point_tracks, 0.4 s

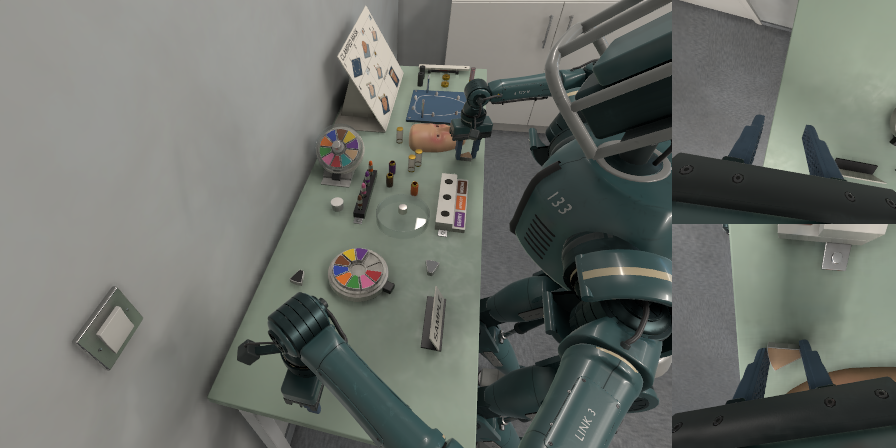R 403 -215 1249, 9 68 73, -100 9 3, 38. L -27 265 647, 9 68 73, 26 -72 64, 47. Base. Camera 1620, -9 -68 -73
0: (471.1, 120.3, 1.161)
1: (474.2, 152.7, 1.248)
2: (455.5, 154.5, 1.250)
10: (307.7, 354.7, 0.560)
11: (323.9, 367.8, 0.669)
12: (311.8, 409.1, 0.626)
base: (0.000, 0.000, 0.000)

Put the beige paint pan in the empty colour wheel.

0: (472.3, 113.1, 1.143)
1: (474.3, 146.7, 1.230)
2: (457.4, 148.3, 1.231)
10: (307.8, 354.8, 0.560)
11: (324.0, 367.9, 0.669)
12: (311.9, 409.2, 0.626)
